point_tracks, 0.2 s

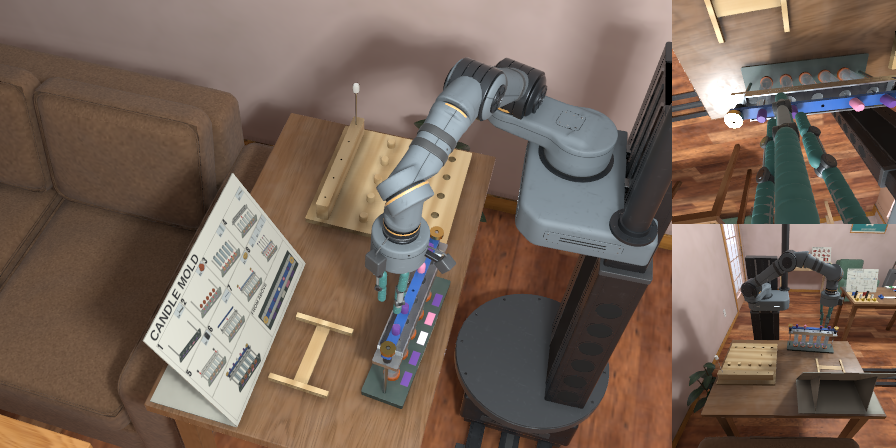R 109 139 1508, -1 65 76, -25 -74 63, 30. Base. Camera 1498, -1 -62 -78
0: (397.0, 257.3, 1.417)
1: (396.7, 306.9, 1.492)
2: (389.0, 285.9, 1.524)
base: (0.000, 0.000, 0.000)

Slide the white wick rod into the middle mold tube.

0: (392.6, 233.2, 1.449)
1: (392.9, 282.9, 1.525)
2: (385.2, 262.8, 1.556)
